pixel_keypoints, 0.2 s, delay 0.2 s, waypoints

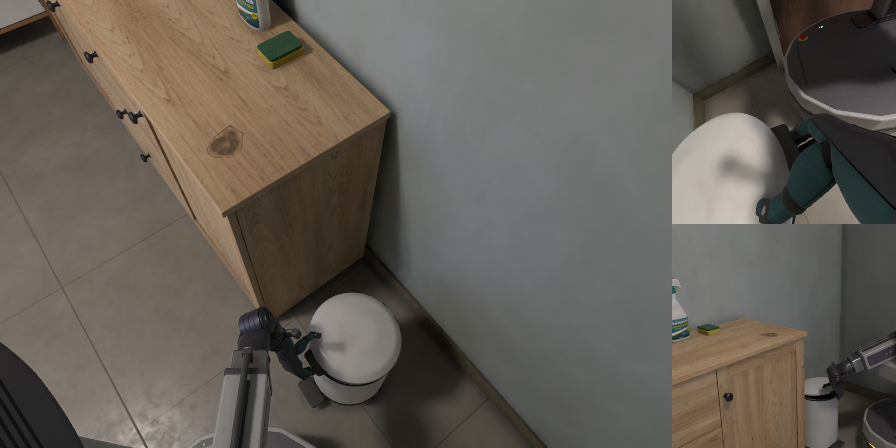R -54 356 1306, 66 1 75, -5 100 3, 84, tips 16 -2 122, 20 97 121, 4 97 123, -12 97 119, -28 96 101. Camera 1726, 2 -48 -87

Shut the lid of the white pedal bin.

R447710517478674520476723517t499510501i500497501m500500500r500497500l500497502
